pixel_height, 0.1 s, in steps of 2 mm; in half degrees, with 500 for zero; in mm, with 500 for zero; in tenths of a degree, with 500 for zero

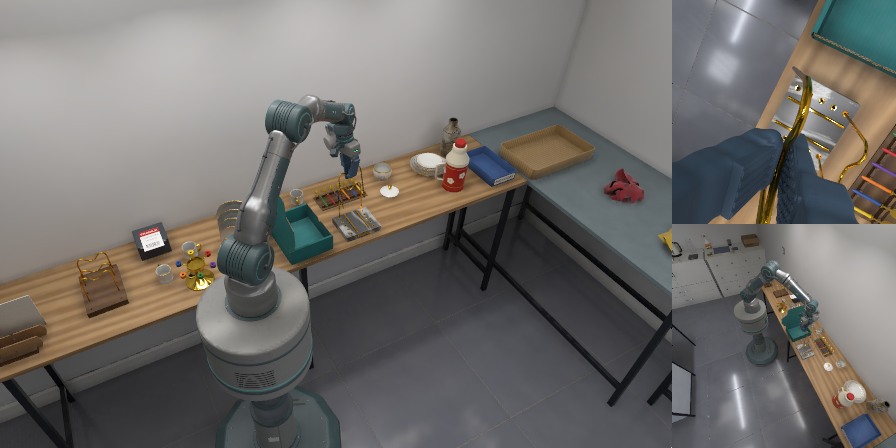R 40 1174 1534, 12 99 -12, -60 16 79, 4. Base. Camera 2283, -1 68 73, 100 1 0

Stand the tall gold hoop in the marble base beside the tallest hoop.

R358180533506516507496 B500500500
